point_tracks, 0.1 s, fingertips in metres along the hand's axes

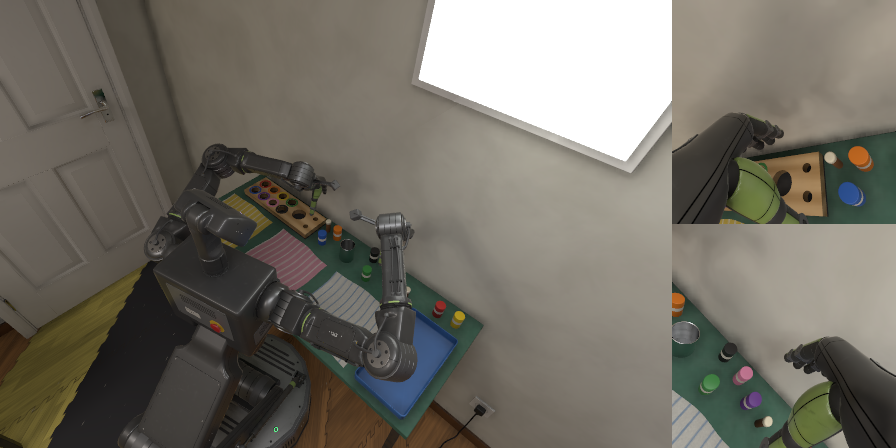R 157 71 1083, -5 69 72, 46 -62 63, 96, tips 15 -12 123, 21 106 124, 4 106 125, -13 107 122, -28 104 102. L -65 -80 1292, -4 69 72, -31 68 -66, 96, tips 15 12 123, 21 -106 124, 4 -106 125, -13 -107 122, -28 -104 102. Base. Camera 1076, 5 -69 -72
0: (394.7, 218.5, 0.997)
1: (380.5, 260.4, 1.047)
2: (394.9, 234.3, 1.120)
3 thumb: (0.015, -0.012, 0.123)
4 index: (0.021, 0.106, 0.124)
5 middle: (0.004, 0.106, 0.125)
6 ring: (-0.013, 0.107, 0.122)
7 little: (-0.028, 0.104, 0.102)
10: (316.9, 173.7, 1.205)
11: (311.0, 211.2, 1.254)
12: (322.1, 190.1, 1.331)
13 thumb: (0.015, 0.012, 0.123)
14 index: (0.021, -0.106, 0.124)
15 middle: (0.004, -0.106, 0.125)
16 ring: (-0.013, -0.107, 0.122)
17 little: (-0.028, -0.104, 0.102)
base: (0.000, 0.000, 0.000)

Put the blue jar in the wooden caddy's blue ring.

0: (394.7, 218.6, 0.997)
1: (380.5, 260.6, 1.046)
2: (394.9, 234.4, 1.120)
10: (316.6, 179.8, 1.202)
11: (312.2, 217.5, 1.250)
12: (320.3, 195.4, 1.328)
